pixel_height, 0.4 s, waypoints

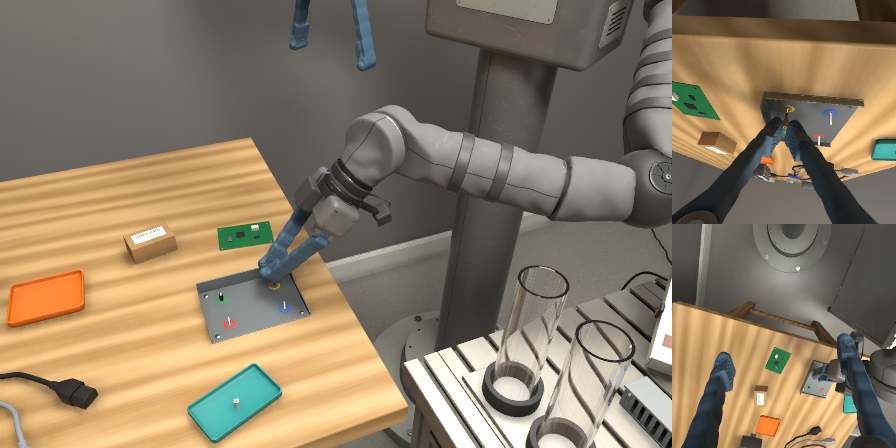R -9 278 823, 0 100 0, 74 0 -67, 124. L -97 525 607, -63 77 -11, 21 3 -98, 4. Camera 561, 0 59 81, 100 0 0

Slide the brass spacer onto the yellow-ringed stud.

R330050283 L270269034500500500496
